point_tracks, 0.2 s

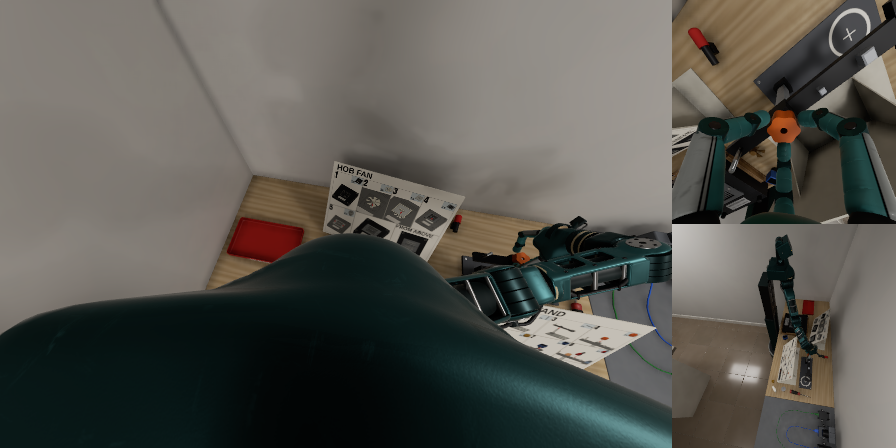R 537 99 642, 0 42 91, 20 89 -41, 39, tips 0 -28 152, 24 14 151, -25 14 152. Base. Camera 1691, 0 -41 -91
0: (560.3, 243.5, 0.533)
1: (516.7, 247.9, 0.654)
2: (527.9, 267.7, 0.630)
3: (0.000, -0.028, 0.152)
4: (0.024, 0.014, 0.151)
5: (-0.025, 0.014, 0.152)
base: (0.000, 0.000, 0.000)

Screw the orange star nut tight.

0: (560.2, 243.5, 0.533)
1: (514.1, 248.8, 0.653)
2: (530.5, 265.9, 0.632)
3: (0.000, -0.027, 0.151)
4: (0.023, 0.013, 0.150)
5: (-0.025, 0.015, 0.152)
